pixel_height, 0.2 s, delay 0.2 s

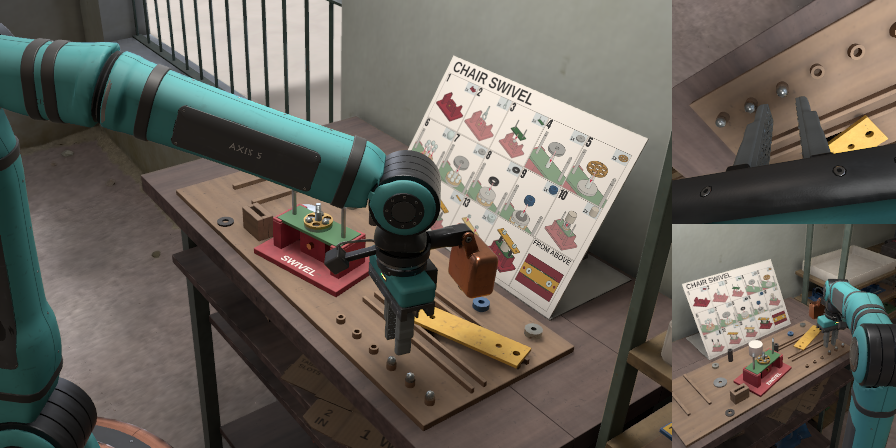R 87 695 852, 0 100 0, -33 0 94, 24. Camera 757, 0 52 86, 100 0 0

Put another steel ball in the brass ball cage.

R396349041500500500497
